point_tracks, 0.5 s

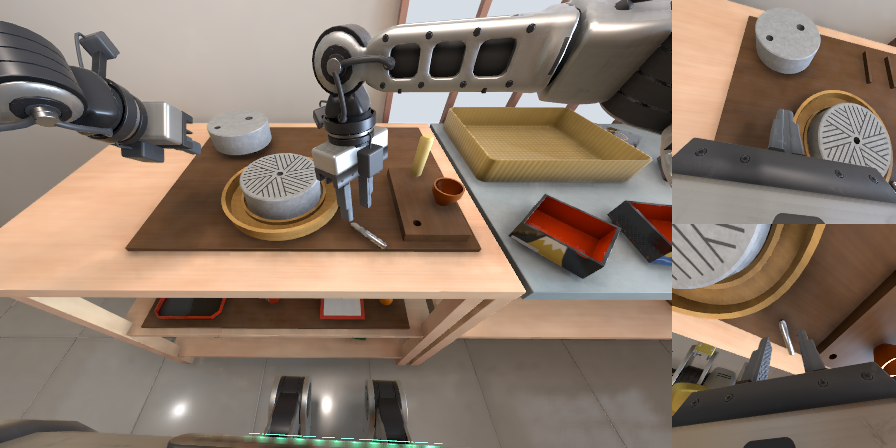R 35 -30 391, 12 74 66, 72 -52 46, 37. L -260 -138 404, 6 -5 100, 100 4 -6, 0. Base. Camera 341, 0 -66 -75
0: (350.0, 137.1, 0.312)
1: (343.9, 213.8, 0.378)
2: (365.9, 197.9, 0.404)
10: (124.5, 118.7, 0.285)
11: (196.2, 146.4, 0.404)
12: (185.5, 146.2, 0.405)
base: (0.000, 0.000, 0.000)

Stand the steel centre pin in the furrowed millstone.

0: (350.6, 166.0, 0.342)
1: (347.6, 230.8, 0.410)
2: (363.3, 217.9, 0.431)
10: (124.6, 118.7, 0.285)
11: (196.2, 146.4, 0.404)
12: (185.5, 146.2, 0.405)
